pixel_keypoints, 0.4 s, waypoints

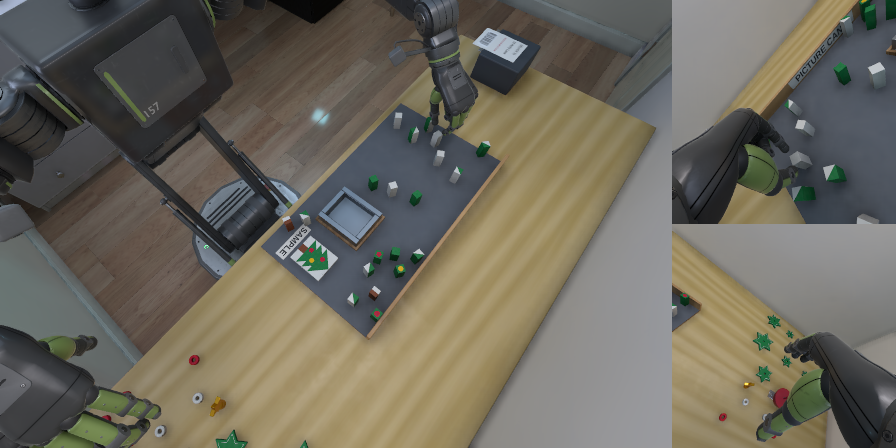R -250 176 368, 4 40 92, 77 58 -28, 96, tips 15 -12 123, 21 106 124, 4 106 125, -13 107 122, -28 104 102. L 240 -225 742, 5 40 92, -55 -76 36, 10, tips 15 -29 124, 15 -64 125, 7 -44 74, -10 -40 66, -21 -39 60. Base. Camera 672, -4 -40 -92

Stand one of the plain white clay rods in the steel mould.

R181739500 L617302519597353518608369515t500500500i500500500m500500500r500500499l500500500 B500500500
